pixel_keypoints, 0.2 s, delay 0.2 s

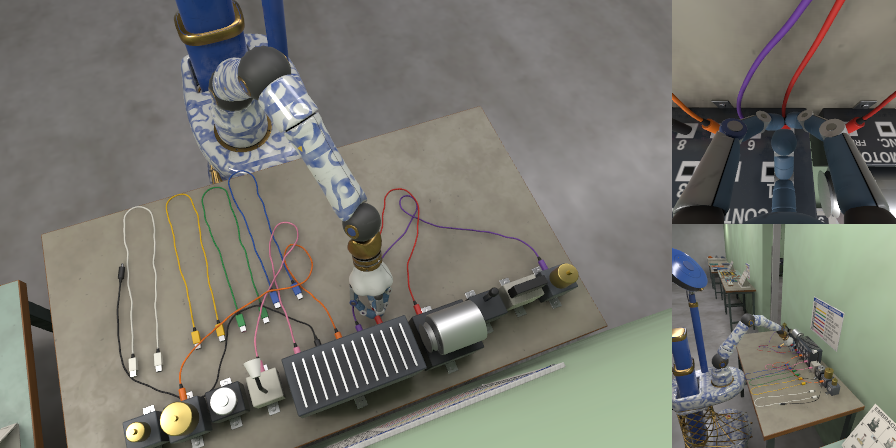R 89 200 1050, 16 81 56, 96 -1 -27, 10, tips 0 -9 142, 9 5 145, 18 -10 95. Base. Camera 1086, 2 -40 -92

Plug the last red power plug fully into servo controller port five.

R533573500531633500548634499t500519489i481489489m500500500 B500500500
